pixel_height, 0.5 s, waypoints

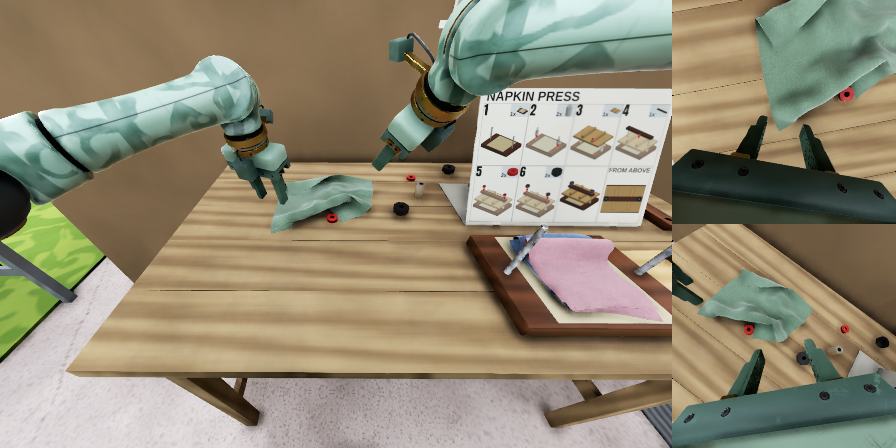R 100 175 399, -23 79 57, 66 -31 69, 56. L -140 277 412, 8 98 18, 92 0 -40, 46. Base. Head -3 41. Camera 364, 0 66 75, 100 0 0

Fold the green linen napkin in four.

R389152189500500500500 L291191087500502500500 B492531510
